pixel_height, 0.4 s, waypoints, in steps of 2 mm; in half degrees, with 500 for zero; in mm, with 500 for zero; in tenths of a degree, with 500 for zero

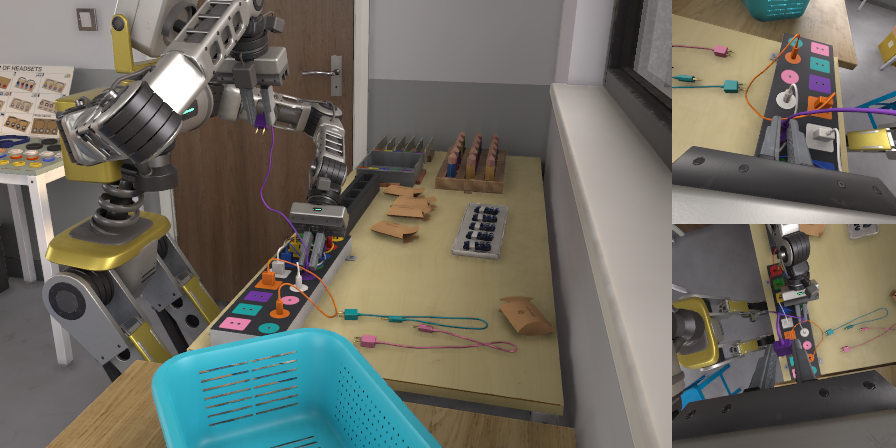R -130 213 1130, 9 94 33, 97 0 -26, 22. L -54 507 1173, -20 66 -72, -96 0 27, 11. Base. Camera 1320, 0 34 94, 100 0 0

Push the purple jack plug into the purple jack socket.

R261116553500500500478 L308270397502500500489 B500500500
